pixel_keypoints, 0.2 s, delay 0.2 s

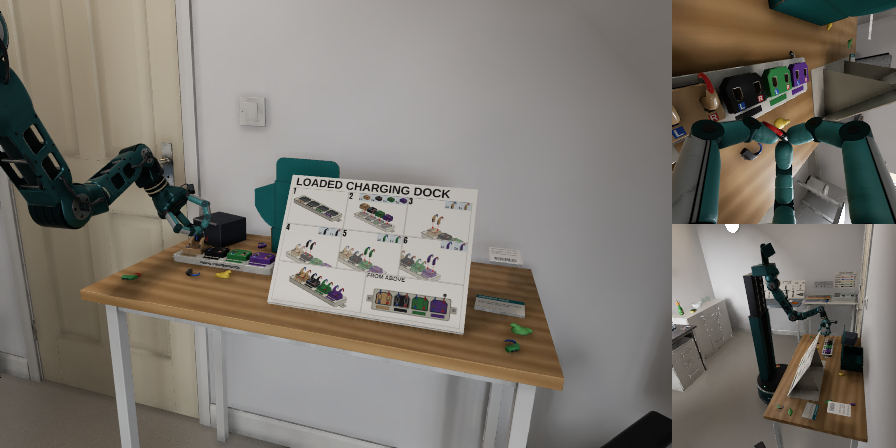R -346 18 1192, 74 67 1, 32 -35 -88, 8, tips 0 -15 136, 11 6 136, -9 5 134. Base. Camera 446, 3 -96 -27

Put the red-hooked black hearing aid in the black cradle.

R360454530383512520381510525t500504497i498496498m501498499 B500500500
